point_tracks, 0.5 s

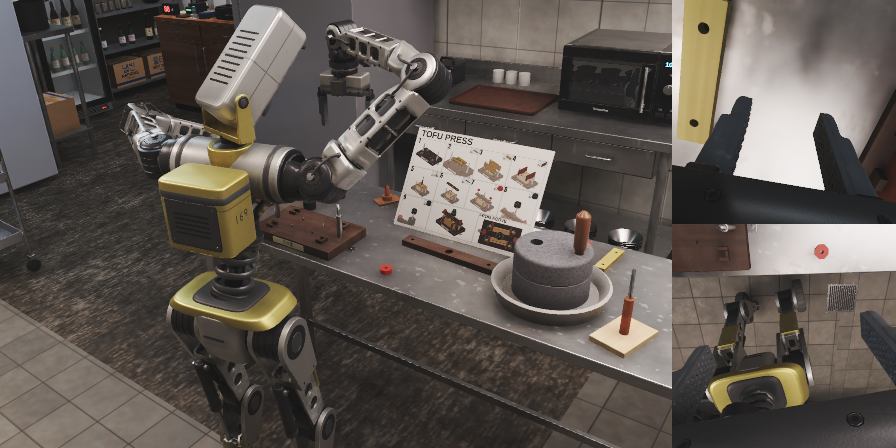R 27 -248 1605, 6 89 45, 89 16 -43, 110. L -347 -81 2139, 6 89 45, 62 -39 68, 48. Base. Camera 1760, -6 -89 -45
0: (343.3, 72.3, 1.551)
1: (322.5, 118.9, 1.633)
2: (370.3, 123.7, 1.577)
10: (223.0, 163.7, 2.085)
11: (235.6, 194.3, 2.162)
12: (220.3, 202.0, 2.116)
base: (0.000, 0.000, 0.000)

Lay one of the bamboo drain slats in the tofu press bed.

0: (343.4, 72.4, 1.552)
1: (322.6, 119.0, 1.633)
2: (370.4, 123.8, 1.578)
10: (220.7, 164.1, 2.057)
11: (233.8, 195.0, 2.135)
12: (218.4, 202.9, 2.088)
